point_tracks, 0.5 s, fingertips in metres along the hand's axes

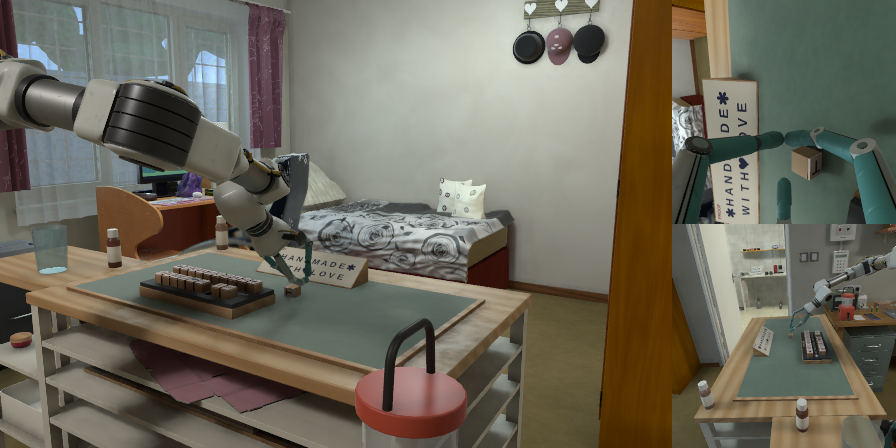R -71 116 1267, 39 56 73, -73 67 -12, 28, tips 0 -7 199, 6 4 200, -41 24 200. Base. Camera 398, 0 -99 -17
0: (279.0, 246.4, 1.179)
1: (311.4, 267.1, 1.269)
2: (295.7, 281.6, 1.264)
3 thumb: (0.000, -0.007, 0.199)
4 index: (0.006, 0.004, 0.200)
5 middle: (-0.041, 0.024, 0.200)
base: (0.000, 0.000, 0.000)

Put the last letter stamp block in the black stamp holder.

0: (271.5, 259.8, 1.194)
1: (303.8, 279.8, 1.284)
2: (288.2, 294.1, 1.278)
4 index: (0.006, 0.003, 0.199)
5 middle: (-0.041, 0.023, 0.201)
